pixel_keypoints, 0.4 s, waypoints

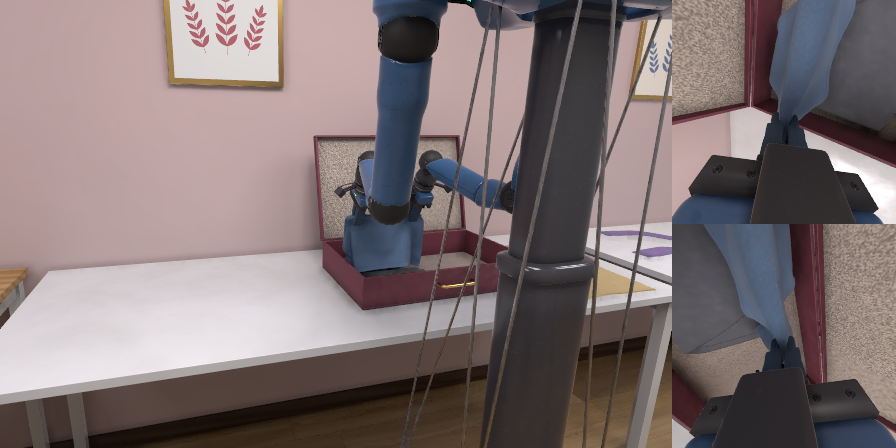R 263 -25 1545, -16 75 64, -27 -66 70, 8. L 68 -14 1483, -15 75 64, 27 65 -71, 12. Base. Camera 566, 2 -97 -25

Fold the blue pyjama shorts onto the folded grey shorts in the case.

R580423515573470512571466508 L523426516518475512516470508 B500500500
